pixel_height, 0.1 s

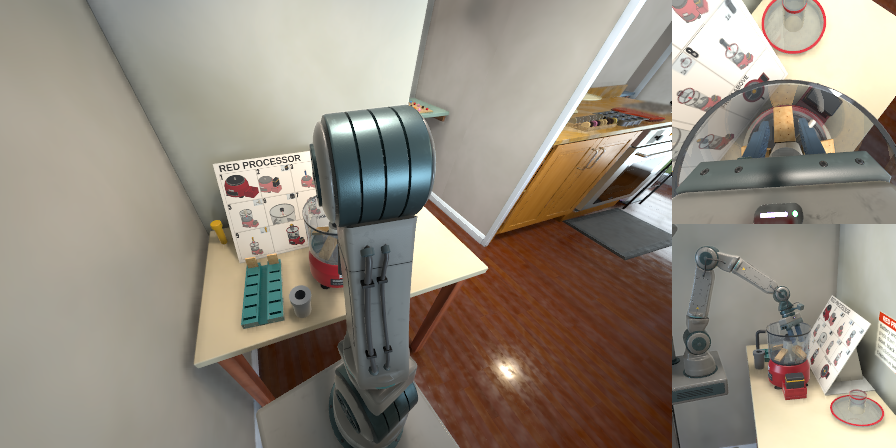R 30 465 581, 19 91 36, 88 1 -48, 41. Base. Camera 684, 0 66 75, 100 0 0

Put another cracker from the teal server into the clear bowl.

R344210230500500500508
